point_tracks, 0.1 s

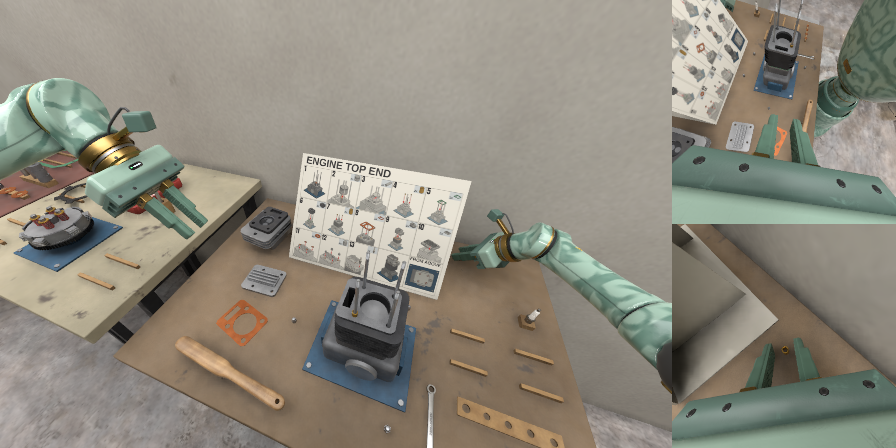R 360 85 724, -42 21 88, 77 -43 47, 28. L -230 2 400, 63 71 32, -34 62 -71, 19. Base. Head 0 41. Camera 568, 0 -75 -66
0: (501.3, 247.6, 0.618)
1: (454.9, 256.6, 0.713)
2: (463.9, 248.6, 0.735)
10: (123.2, 165.5, 0.361)
11: (181.8, 231.9, 0.386)
12: (199.8, 216.7, 0.414)
base: (0.000, 0.000, 0.000)
head: (0.001, 0.722)

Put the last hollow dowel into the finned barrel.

0: (500.4, 248.5, 0.621)
1: (454.4, 257.4, 0.716)
2: (463.4, 249.3, 0.738)
10: (123.2, 165.5, 0.361)
11: (181.8, 231.9, 0.386)
12: (199.9, 216.7, 0.414)
